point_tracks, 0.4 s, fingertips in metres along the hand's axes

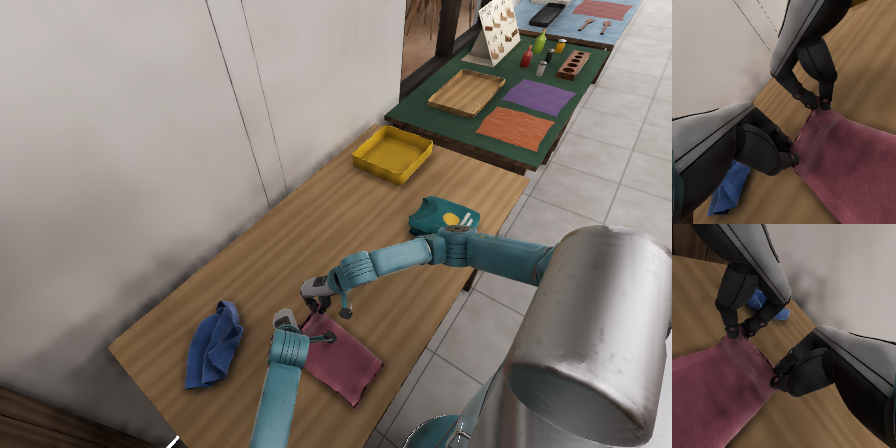R -50 226 909, 2 71 70, -93 -24 27, 0, tips 15 37 125, 20 50 125, 4 50 125. L -104 283 867, 12 61 79, 48 66 -58, 0, tips 16 -34 125, 21 -49 125, 4 -46 124. Base. Camera 1719, -7 -66 -75
0: (313.6, 280.9, 0.825)
1: (319.8, 308.9, 0.906)
2: (312.9, 306.6, 0.912)
3 thumb: (0.015, 0.037, 0.125)
4 index: (0.020, 0.050, 0.125)
5 middle: (0.004, 0.050, 0.125)
10: (282.6, 315.8, 0.772)
11: (295.8, 337.7, 0.861)
12: (292.6, 331.0, 0.873)
13 thumb: (0.016, -0.034, 0.125)
14 index: (0.021, -0.049, 0.125)
15 middle: (0.004, -0.046, 0.124)
base: (0.000, 0.000, 0.000)

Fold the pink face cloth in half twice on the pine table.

0: (322.7, 286.1, 0.804)
1: (328.3, 314.4, 0.886)
2: (321.2, 311.9, 0.891)
3 thumb: (0.018, 0.067, 0.111)
4 index: (0.019, 0.030, 0.115)
5 middle: (0.005, 0.042, 0.120)
10: (291.4, 322.3, 0.751)
11: (303.9, 344.1, 0.840)
12: (300.5, 337.1, 0.851)
13 thumb: (0.018, -0.065, 0.111)
14 index: (0.018, -0.028, 0.115)
15 middle: (0.005, -0.039, 0.120)
